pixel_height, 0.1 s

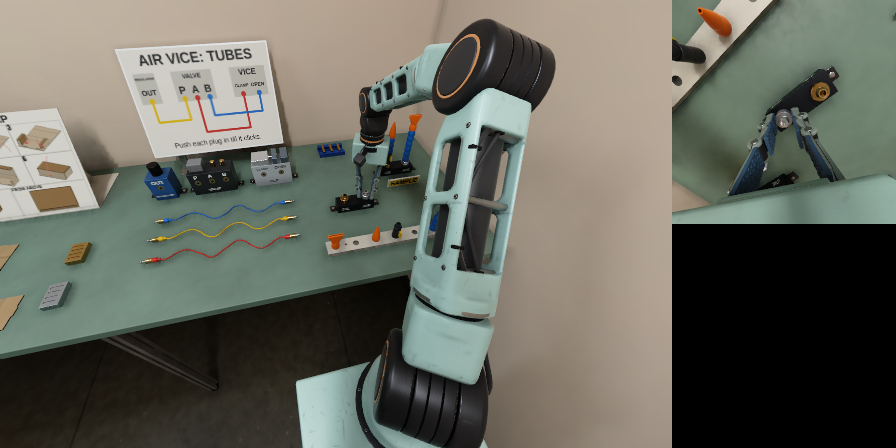R 95 541 618, 0 100 0, -98 0 19, 26. Base. Camera 598, 0 75 66, 100 0 0

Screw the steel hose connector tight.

R365190057500556500474 B500500500
